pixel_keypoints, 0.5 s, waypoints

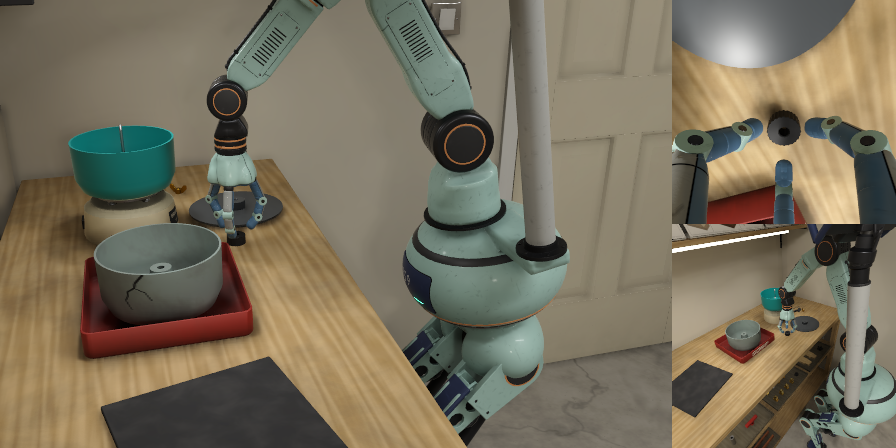R -197 1 1416, 0 92 38, 83 21 -51, 46, tips 0 -31 147, 27 15 147, -27 15 147. Base. Camera 585, 0 -92 -38

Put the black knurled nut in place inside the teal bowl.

R397431507392514502408521512t500506500i490494500m509495500 B500500500
